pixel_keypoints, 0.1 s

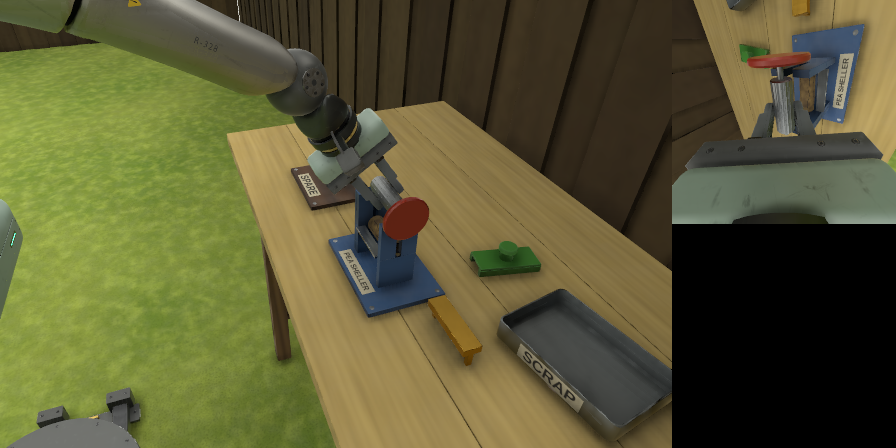R 73 -47 718, 55 55 64, -77 62 13, 28. Base. Camera 544, -1 -80 -60

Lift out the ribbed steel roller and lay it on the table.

R512365445562446451549459446 B500500500
